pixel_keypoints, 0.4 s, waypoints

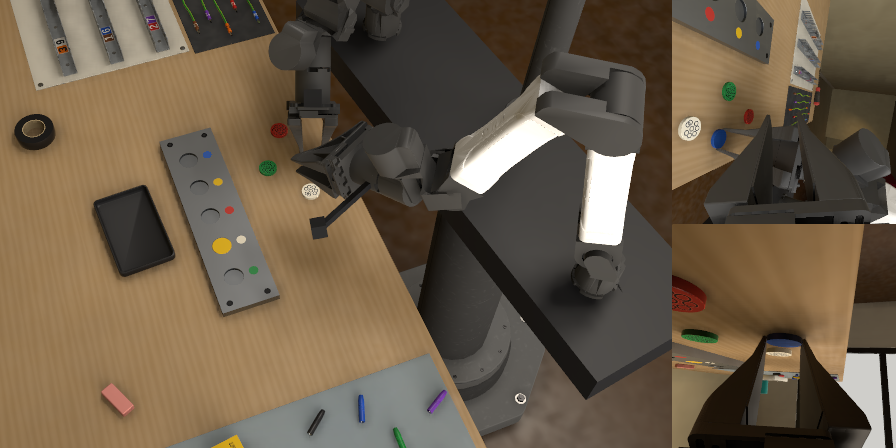R -40 -116 1541, -1 98 19, 100 1 3, 29. L -52 -88 1374, -70 -34 63, -28 -68 -68, 22. Camera 1231, 3 -55 -83

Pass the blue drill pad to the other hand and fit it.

R432269462437383455463374456 L512443510452391510461421510
